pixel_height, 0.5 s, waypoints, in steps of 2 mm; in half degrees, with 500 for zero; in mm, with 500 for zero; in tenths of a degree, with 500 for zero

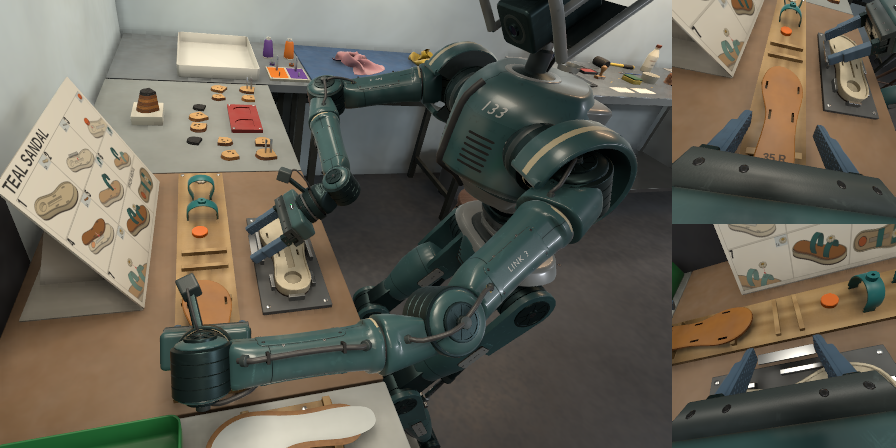R -86 562 654, -76 62 -21, -26 0 96, 78. L -121 550 420, -16 65 74, 98 0 21, 86. Base. Camera 1443, 8 60 80, 99 -14 0

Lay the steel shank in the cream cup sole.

R288243439501501499487 L209329446501499501500 B500500500
